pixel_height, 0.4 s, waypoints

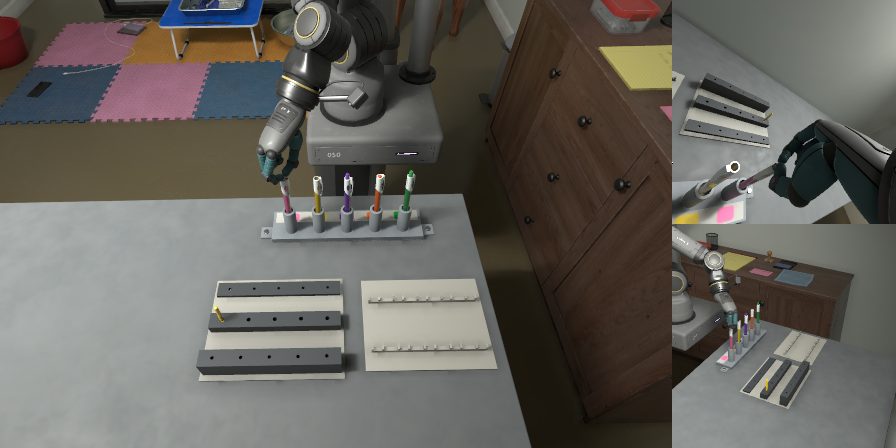R -93 459 452, -6 99 -8, -63 -10 -77, 0, tips 14 31 91, 16 45 92, 6 38 53. Base. Camera 602, -1 79 62, 100 2 0

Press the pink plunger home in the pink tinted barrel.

R280174151500500500501t502515491i503485489m500500500 B500500500
